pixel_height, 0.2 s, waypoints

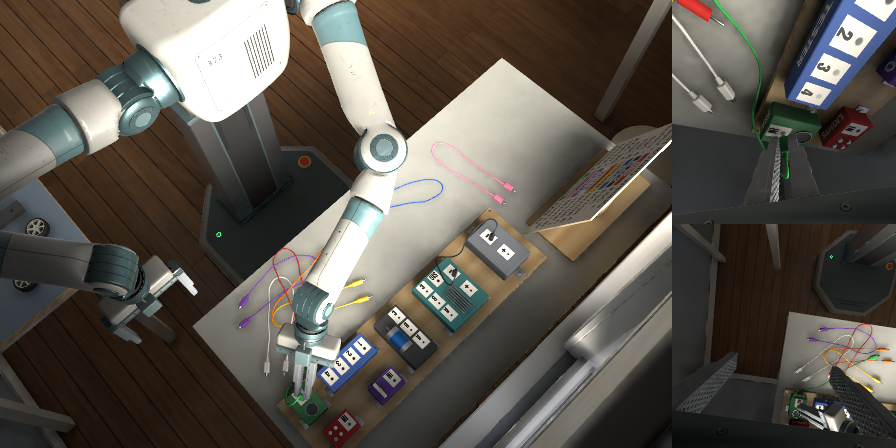R -429 1236 343, 0 100 0, 73 0 68, 128. L -187 1513 233, -17 81 -55, 96 0 -30, 12. Base. Camera 1589, -7 92 39, 100 7 0

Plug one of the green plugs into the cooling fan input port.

R162312354500500500500 L302391068500500500488 B500500500
